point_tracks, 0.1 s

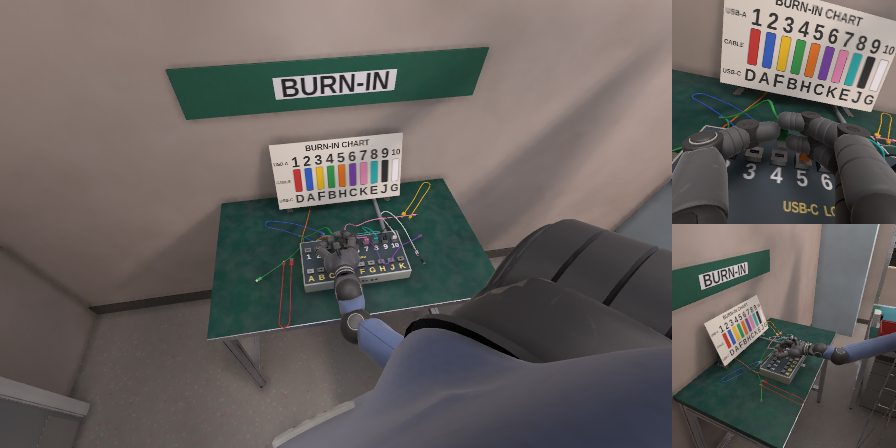R 0 44 1065, -14 -55 82, 97 -23 1, 1, tips 0 -16 160, 15 2 159, -15 13 161. Base. Head -35 50. Camera 953, 0 -64 -77
0: (340.2, 258.0, 0.966)
1: (332.0, 236.5, 1.065)
2: (338.0, 235.1, 1.065)
3: (0.000, -0.016, 0.160)
4: (0.015, 0.002, 0.159)
5: (-0.015, 0.013, 0.161)
base: (0.000, 0.000, 0.000)
head: (-0.610, 0.874)

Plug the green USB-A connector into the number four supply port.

0: (340.5, 258.3, 0.967)
1: (332.5, 236.7, 1.066)
2: (338.1, 235.4, 1.066)
3: (0.000, -0.007, 0.154)
4: (0.015, -0.002, 0.156)
5: (-0.015, 0.004, 0.156)
head: (-0.607, 0.873)
